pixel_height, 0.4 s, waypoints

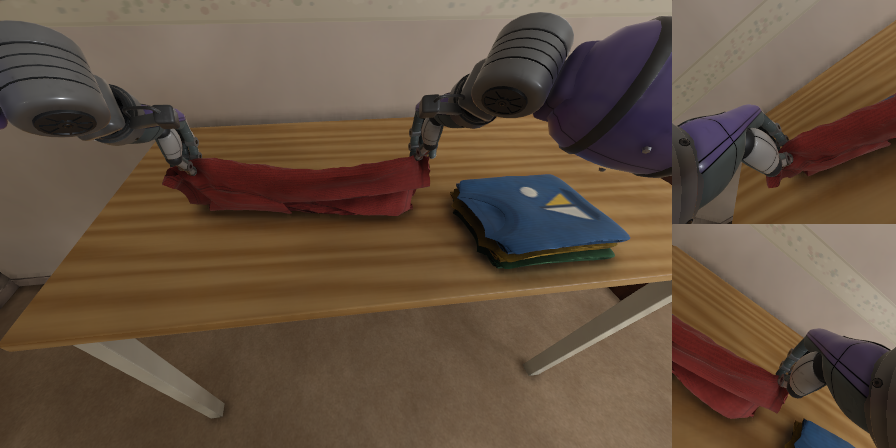R 152 249 427, -2 98 17, -11 -17 98, 0, tips 15 48 121, 21 57 126, 3 54 124, -13 50 122. L -251 249 386, -2 98 18, 11 18 -98, 0, tips 17 -43 122, 23 -59 126, 5 -58 125, -13 -53 122. Base. Head -6 45. Camera 377, 0 71 71, 100 0 0

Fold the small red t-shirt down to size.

R418151133501500500500t506530481i499474488m501491495r500501500 L188163134499500500499t504467481i496526488m500513494r500500500 B501500500
